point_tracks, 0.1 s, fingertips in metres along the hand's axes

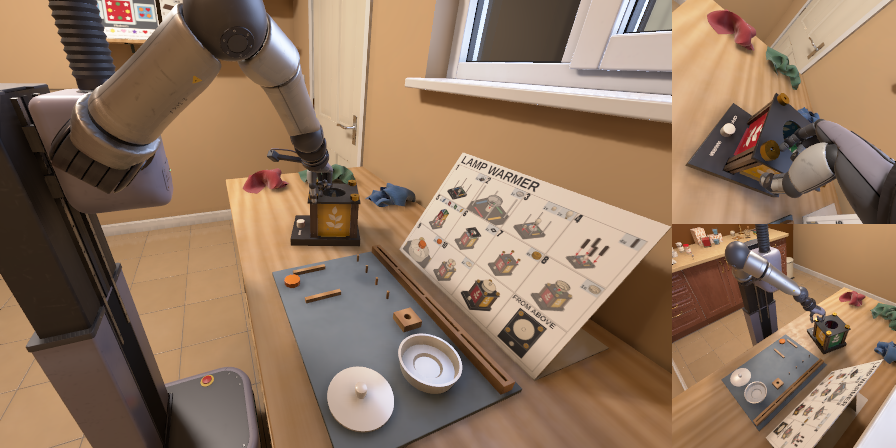R -47 -73 801, -3 88 46, 30 -44 85, 23, tips 13 15 105, 13 64 105, 5 37 62, -8 34 55. Base. Camera 458, 2 -88 -47
0: (316.9, 149.5, 0.745)
1: (314.0, 198.2, 0.783)
2: (319.8, 192.3, 0.819)
3 thumb: (0.013, 0.015, 0.105)
4 index: (0.013, 0.064, 0.105)
5 middle: (0.005, 0.037, 0.062)
6 ring: (-0.008, 0.034, 0.055)
base: (0.000, 0.000, 0.000)

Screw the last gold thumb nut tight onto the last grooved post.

0: (311.8, 148.2, 0.754)
1: (310.0, 196.5, 0.791)
2: (315.1, 190.6, 0.828)
3 thumb: (0.013, 0.014, 0.105)
